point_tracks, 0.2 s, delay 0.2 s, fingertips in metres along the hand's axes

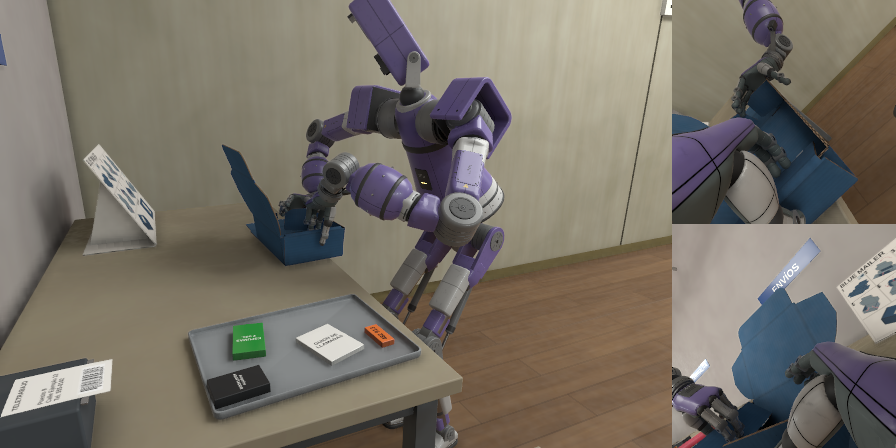R -98 -38 1374, 28 43 -86, -87 -26 -41, 96, tips 15 -14 122, 21 107 124, 4 107 125, -13 108 121. L -47 34 1192, -18 96 21, 37 26 -89, 47, tips 15 -16 124, 23 -79 126, 6 -77 125, -10 -40 65. Base. Camera 1230, -1 -96 -29
0: (295.3, 195.9, 1.477)
1: (320.0, 215.5, 1.398)
2: (286.0, 205.5, 1.350)
3 thumb: (0.015, -0.014, 0.122)
4 index: (0.021, 0.107, 0.124)
5 middle: (0.004, 0.107, 0.125)
6 ring: (-0.013, 0.108, 0.121)
10: (325.3, 192.0, 1.167)
11: (321.8, 239.5, 1.162)
12: (313.5, 232.3, 1.222)
13 thumb: (0.015, -0.016, 0.124)
14 index: (0.023, -0.079, 0.126)
15 middle: (0.006, -0.077, 0.125)
16 ring: (-0.010, -0.040, 0.065)
base: (0.000, 0.000, 0.000)

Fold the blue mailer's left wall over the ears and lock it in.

0: (293.8, 194.3, 1.479)
1: (319.4, 213.5, 1.403)
2: (285.8, 203.7, 1.351)
3 thumb: (0.015, -0.022, 0.118)
4 index: (0.021, 0.114, 0.120)
5 middle: (0.004, 0.114, 0.121)
6 ring: (-0.013, 0.115, 0.117)
10: (325.3, 192.0, 1.167)
11: (321.7, 239.4, 1.162)
12: (313.6, 232.4, 1.221)
13 thumb: (0.015, -0.017, 0.124)
14 index: (0.023, -0.078, 0.125)
16 ring: (-0.010, -0.040, 0.066)
